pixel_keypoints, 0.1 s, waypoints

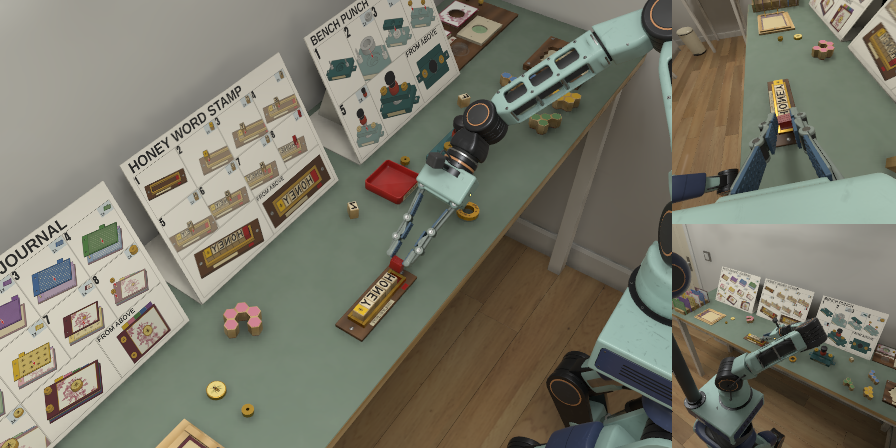R 125 51 1480, -53 85 2, -80 -51 31, 23. Base. Camera 1175, 1 -69 -72

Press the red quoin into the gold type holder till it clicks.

R601460502574549503559534501 B500500500
